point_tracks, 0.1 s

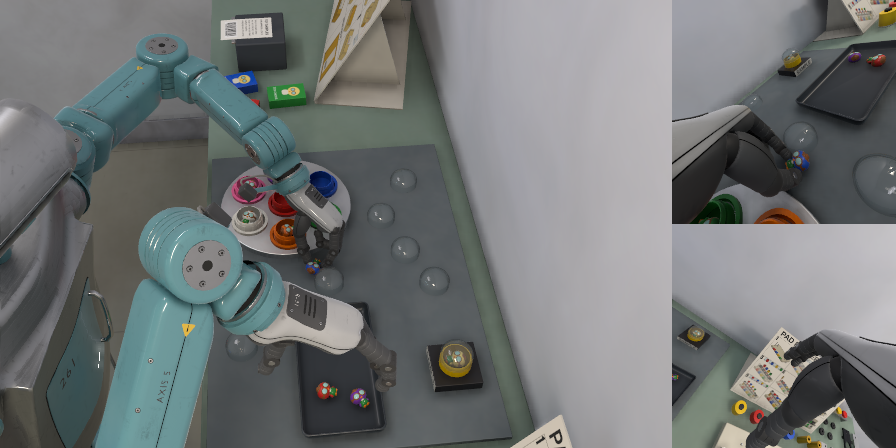R -12 146 760, 0 66 75, 100 5 -5, 96, tips 15 -12 123, 21 106 124, 4 106 125. L -33 62 1306, -9 84 53, -95 -23 21, 6, tips 15 -31 124, 15 -61 125, 7 -44 71. Base. Camera 1896, 0 -66 -75
0: (320.9, 298.3, 0.669)
1: (266.1, 364.5, 0.762)
2: (380.5, 370.8, 0.757)
3: (0.015, -0.012, 0.123)
4: (0.021, 0.106, 0.124)
5: (0.004, 0.106, 0.125)
10: (321.3, 199.5, 1.242)
11: (308.7, 256.9, 1.309)
12: (323.0, 260.6, 1.303)
13: (0.015, -0.031, 0.124)
14: (0.015, -0.061, 0.125)
15: (0.007, -0.044, 0.071)
base: (0.000, 0.000, 0.000)

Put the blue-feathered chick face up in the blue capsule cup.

0: (320.7, 298.2, 0.669)
1: (266.0, 364.5, 0.762)
2: (380.4, 370.8, 0.757)
10: (320.9, 190.3, 1.226)
11: (309.0, 249.1, 1.292)
12: (322.1, 252.4, 1.287)
13: (0.015, -0.033, 0.123)
14: (0.015, -0.060, 0.124)
